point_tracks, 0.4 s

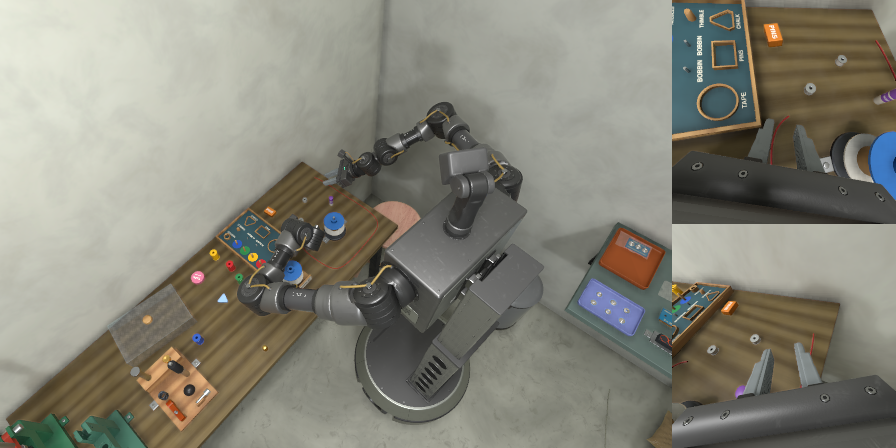R -36 -185 1667, -79 21 58, 16 -84 52, 30. L -133 47 1554, -26 0 97, 88 -42 23, 28. Base. Camera 1392, -3 -53 -85
0: (349.8, 169.8, 1.598)
1: (325.2, 182.9, 1.654)
2: (327.3, 173.4, 1.680)
10: (306.2, 236.4, 1.437)
11: (306.0, 232.6, 1.559)
12: (294.7, 238.0, 1.548)
base: (0.000, 0.000, 0.000)

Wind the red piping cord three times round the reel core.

0: (344.4, 165.8, 1.637)
1: (320.4, 176.2, 1.700)
2: (323.9, 167.3, 1.725)
10: (306.2, 236.5, 1.437)
11: (306.0, 232.7, 1.559)
12: (294.7, 238.1, 1.548)
